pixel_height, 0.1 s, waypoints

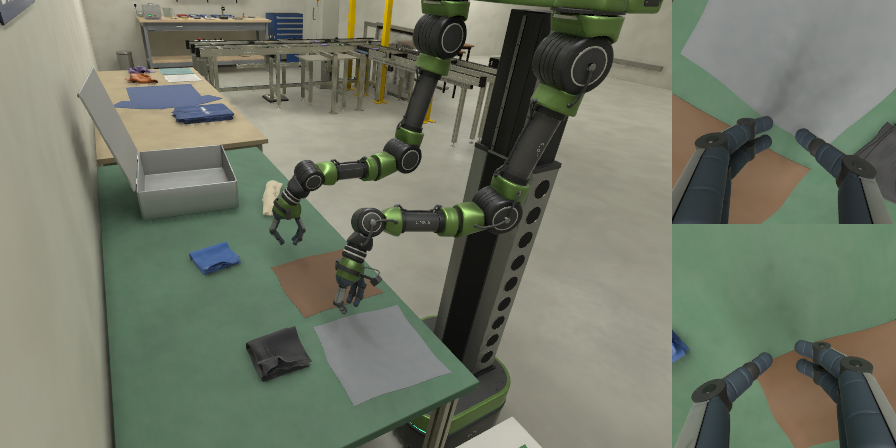R -124 745 1143, 2 100 1, 97 -2 23, 24, tips 0 -21 146, 12 20 147, -12 20 147. L 66 748 843, 2 100 2, -58 3 -82, 24, tips 0 21 145, 12 -20 147, -12 -20 147. Base. Camera 817, 2 51 86, 100 -4 0

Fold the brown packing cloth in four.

R283251059500486499499t500500500i500499500m500500500 L321298057501531500499t500500500i500500500m500501500 B499500500
